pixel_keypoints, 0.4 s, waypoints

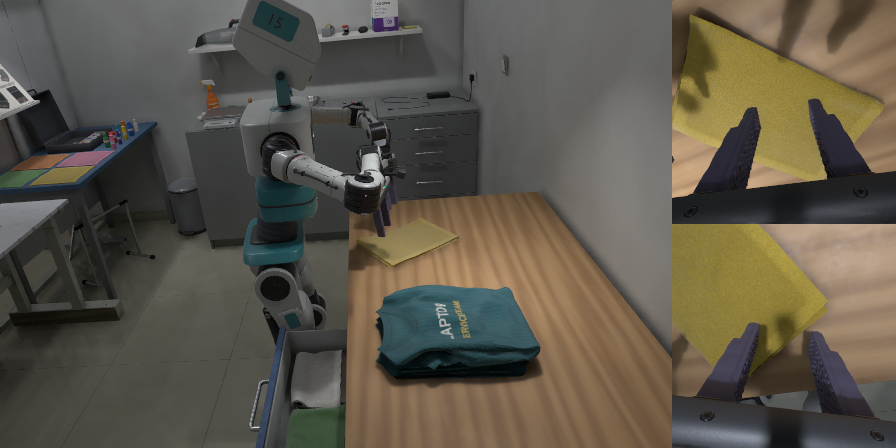R 156 12 1691, 20 82 53, -36 56 -74, 51. L 195 -73 1852, 21 94 27, 43 -33 84, 50. Base. Camera 1697, -9 -89 -44

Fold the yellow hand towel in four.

R548463486558500489544519492 L534427487549470486535483489
